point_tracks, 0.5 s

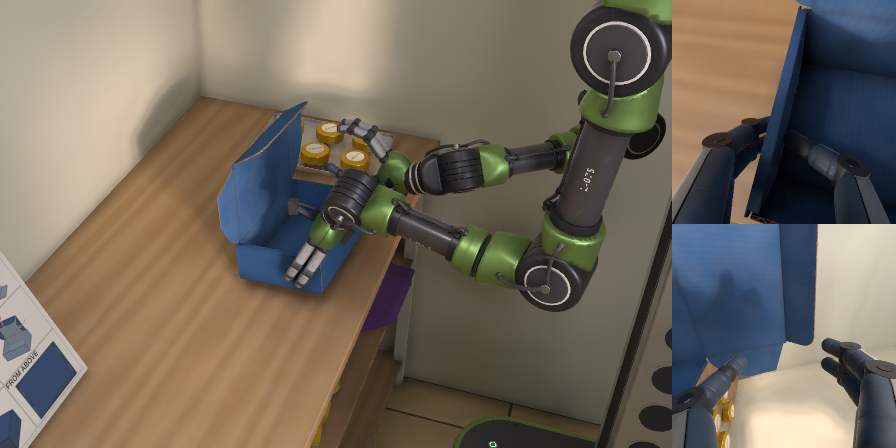R 8 -142 1722, -89 -44 15, 25 -73 -64, 82, tips 0 -50 146, 12 49 147, -12 49 147. L -68 86 1658, -49 72 49, 22 -44 87, 9, tips 0 8 139, 12 -17 148, -12 -19 148. Base. Camera 1094, 4 -81 -59
0: (396.4, 174.9, 1.704)
1: (332.7, 168.2, 1.755)
2: (346.2, 126.0, 1.690)
3: (0.000, -0.050, 0.146)
4: (0.012, 0.049, 0.147)
5: (-0.012, 0.049, 0.147)
10: (330.2, 223.1, 1.598)
11: (299.7, 266.7, 1.670)
12: (295.6, 274.5, 1.645)
13: (0.000, 0.008, 0.139)
14: (0.012, -0.017, 0.148)
15: (-0.012, -0.019, 0.148)
base: (0.000, 0.000, 0.000)

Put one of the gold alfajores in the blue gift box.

0: (422.2, 140.3, 1.676)
1: (373.8, 165.7, 1.767)
2: (364.8, 114.1, 1.734)
3: (0.000, -0.051, 0.146)
4: (0.012, 0.049, 0.146)
10: (334.3, 210.7, 1.485)
11: (309.9, 241.9, 1.594)
12: (283.4, 264.8, 1.521)
13: (0.000, 0.045, 0.145)
14: (0.012, -0.044, 0.147)
15: (-0.012, -0.044, 0.146)
